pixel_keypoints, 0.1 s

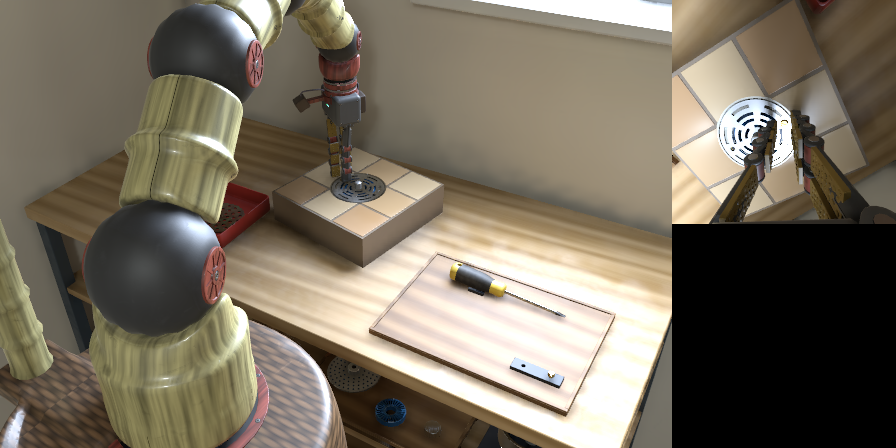R 15 -112 1469, 4 82 57, -34 -53 78, 18. Base. Camera 849, -3 -82 -57

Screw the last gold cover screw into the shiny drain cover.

R506327486512413488505400488 B500500500
